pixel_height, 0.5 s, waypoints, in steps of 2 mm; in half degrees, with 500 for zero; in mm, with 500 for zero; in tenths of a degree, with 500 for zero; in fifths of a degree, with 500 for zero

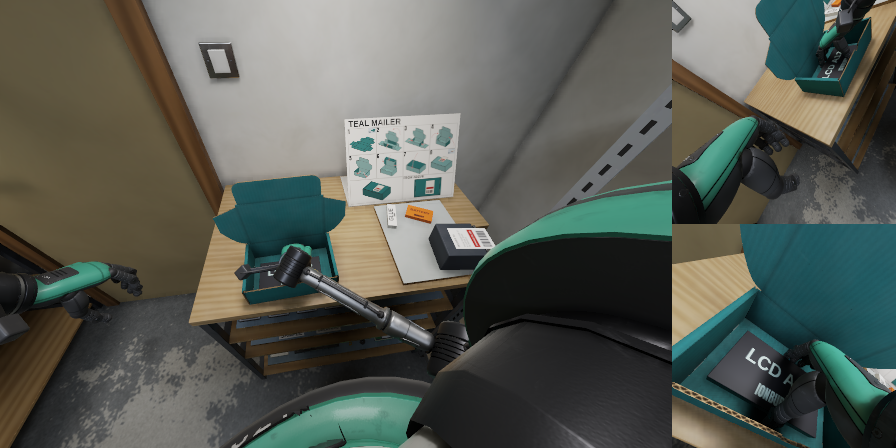R -113 581 348, -1 100 1, -17 -1 98, 96, tips 15 -8 124, 21 103 125, 4 104 125, -12 103 122, -28 102 104. L -428 456 201, 0 100 -1, -36 -1 -93, 44, tips 15 -17 125, 22 -76 126, 4 -76 125, -13 -77 121, -28 -79 109. Base. Head -29 46. Camera 1418, 1 73 68, 100 -1 0

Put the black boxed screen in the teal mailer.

R292267432499500500500t500496499i500500501m499500500r500500500l500501500 L119302481500500500501t500500500i500500500m500500500r500500500l500500500 B500500500
